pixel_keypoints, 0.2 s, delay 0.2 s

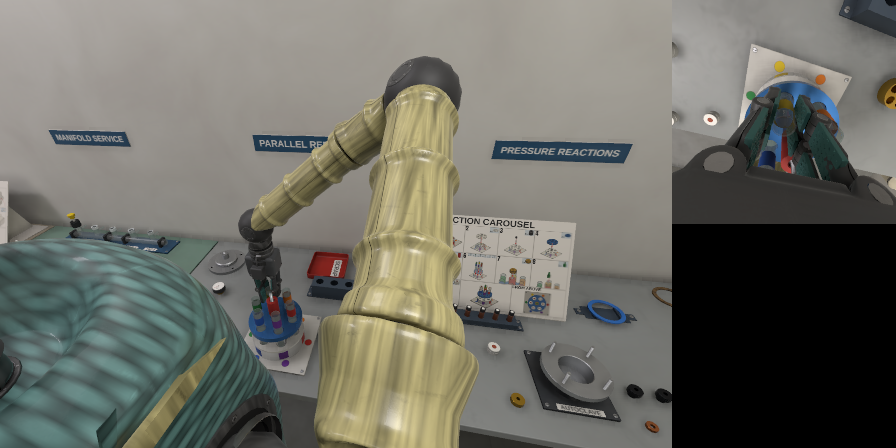R -189 198 897, 4 85 53, 98 7 -19, 20. Base. Camera 789, -4 -84 -54

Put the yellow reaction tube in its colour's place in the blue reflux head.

R427553500425600501442602499 B500500500
